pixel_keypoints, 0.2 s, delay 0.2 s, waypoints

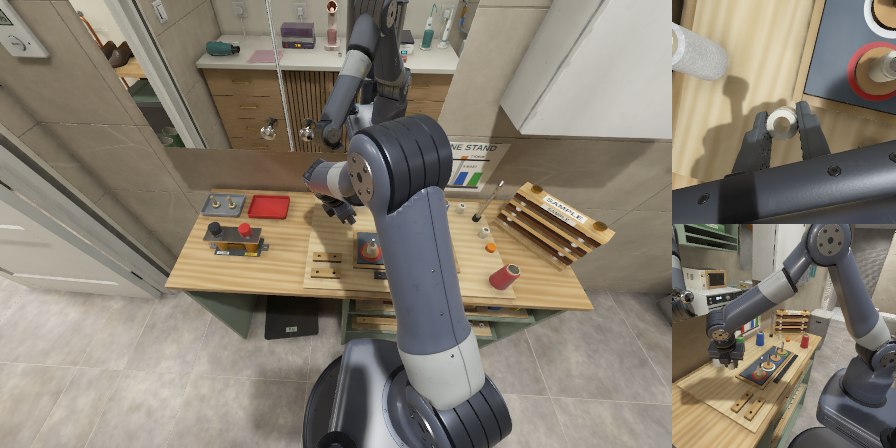R 42 -23 795, 36 41 84, 43 73 -54, 25. Base. Camera 718, 0 -60 -80

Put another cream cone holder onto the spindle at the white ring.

R527464452539494440541509441 B500500500
